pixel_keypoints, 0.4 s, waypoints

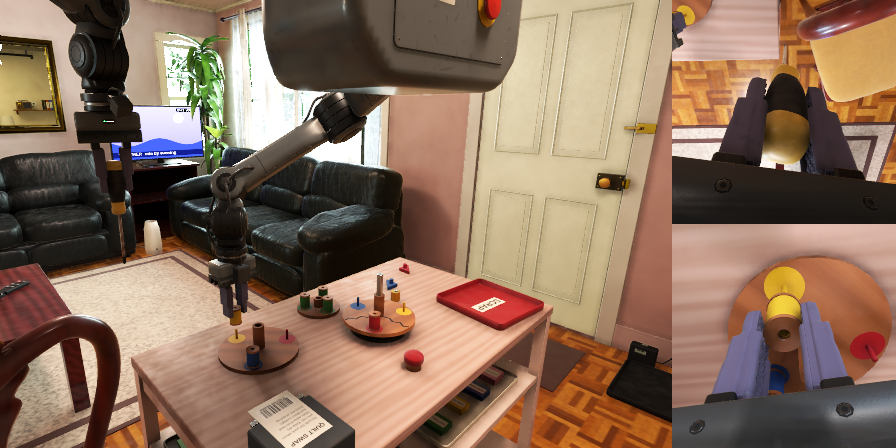R -232 195 951, -1 96 26, 69 -19 70, 26. L -385 -69 722, -1 96 27, -85 13 -51, 27. Base. Camera 1330, 1 -96 -27

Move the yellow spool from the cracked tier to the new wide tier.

R396559505392636508406628501 L272334500269440504293438497 B500500500
